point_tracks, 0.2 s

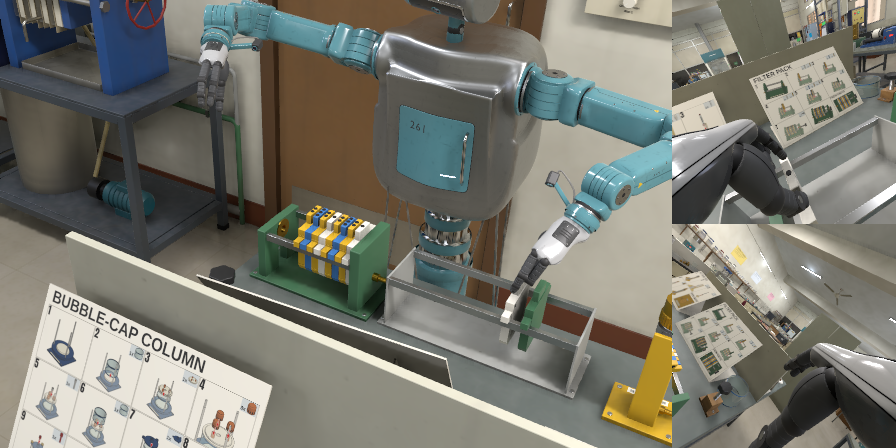R -258 -254 1540, -6 100 6, -5 6 -100, 96, tips 15 -12 123, 21 106 124, 4 106 125. L 340 99 1338, -39 69 61, 51 -39 77, 35, tips 15 -12 124, 15 -81 126, 7 -44 74. Base. Camera 961, 2 -85 -53
0: (215.3, 44.8, 1.533)
1: (218.5, 105.3, 1.598)
2: (206.2, 99.4, 1.482)
3: (0.015, -0.012, 0.123)
4: (0.021, 0.106, 0.124)
5: (0.004, 0.106, 0.125)
10: (558.7, 232.5, 1.265)
11: (525.4, 270.7, 1.359)
12: (516.0, 284.0, 1.317)
13: (0.015, -0.012, 0.124)
14: (0.015, -0.081, 0.126)
15: (0.007, -0.044, 0.074)
base: (0.000, 0.000, 0.000)

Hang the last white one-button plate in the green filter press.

0: (215.0, 44.9, 1.533)
1: (218.3, 105.4, 1.598)
2: (206.0, 99.6, 1.482)
10: (559.0, 237.5, 1.269)
11: (526.0, 275.3, 1.363)
12: (516.6, 288.8, 1.321)
13: (0.015, -0.013, 0.124)
